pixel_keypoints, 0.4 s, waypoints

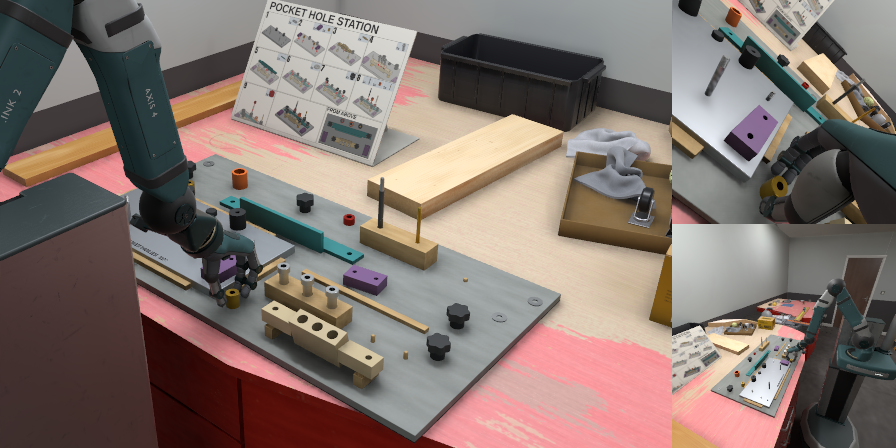R -165 109 1287, -1 87 50, 67 -36 65, 25, tips 16 28 125, 24 67 125, 6 67 126. Base. Camera 779, 1 -87 -50

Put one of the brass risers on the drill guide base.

R391503500391605506401597494t500504500i500492500m500490500 B500500500
